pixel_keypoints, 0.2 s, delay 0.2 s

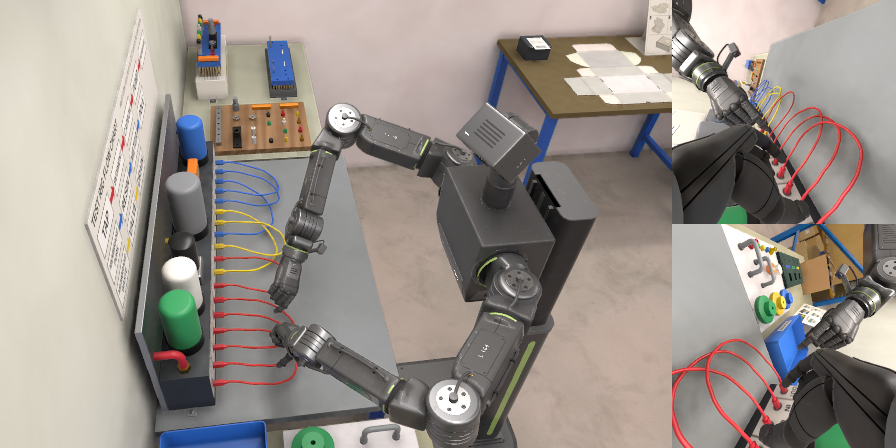R -148 188 1407, -57 64 51, 16 70 -70, 30, tips 12 10 104, 13 69 105, 5 36 62, -8 34 55, -18 32 50. L -127 293 1299, -52 64 57, 5 69 -73, 31, tips 13 -10 105, 13 -69 105, 5 -37 62, -8 -33 55, -18 -33 50. Base. Camera 1279, 4 -72 -69

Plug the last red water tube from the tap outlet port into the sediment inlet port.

done
